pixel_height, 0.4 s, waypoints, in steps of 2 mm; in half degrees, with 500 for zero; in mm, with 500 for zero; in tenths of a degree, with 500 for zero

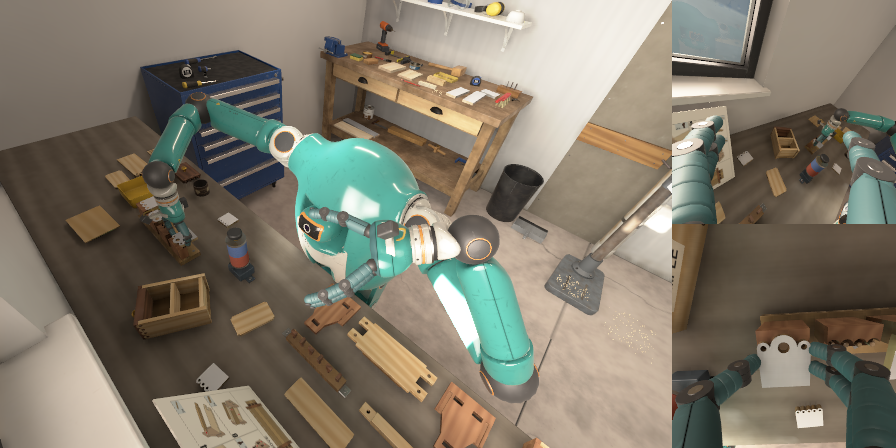R -418 750 678, 1 100 0, -73 1 68, 51, tips 0 -34 145, 12 34 146, -12 34 146. L 5 381 324, -96 29 5, -5 -33 94, 126, tips 0 75 145, 12 -74 147, -12 -74 147. Base. Camera 1673, 6 69 72, 100 -9 0

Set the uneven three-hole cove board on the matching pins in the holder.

R181236460500500500505t500497500i500503500m500503500 L316253646 B500500500
